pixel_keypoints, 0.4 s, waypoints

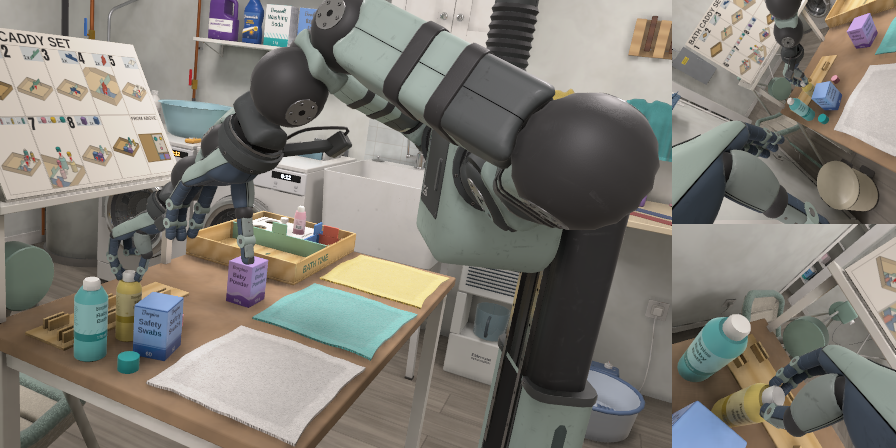R -342 82 965, -13 96 25, -97 -18 18, 16, tips 12 24 104, 20 52 105, 5 54 105, -8 34 52. L -130 20 637, -12 96 25, 77 25 -59, 81, tips 13 10 103, 18 -89 104, 3 -89 105, -11 -90 102. Base. Camera 480, 12 -96 -25

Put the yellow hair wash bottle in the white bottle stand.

R297465499299571500288568497t502518494i498491497m500490496r500500497 L389362500 B500500500
